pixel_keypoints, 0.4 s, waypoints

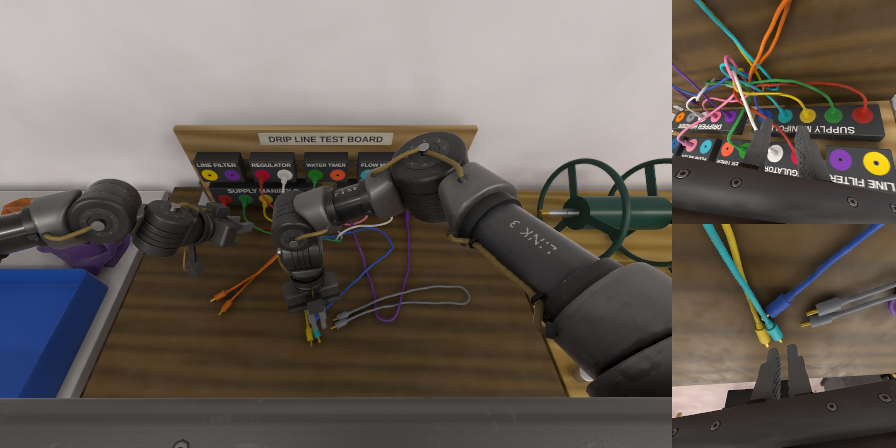R -40 226 658, 12 86 51, 96 -22 16, 10. L -222 -1 678, 32 -4 95, -88 -39 28, 28. Base. Head 0 54. Camera 725, 0 -58 -81

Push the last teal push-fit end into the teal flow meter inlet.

R472619507477675513489666517 L367502500 B500500500
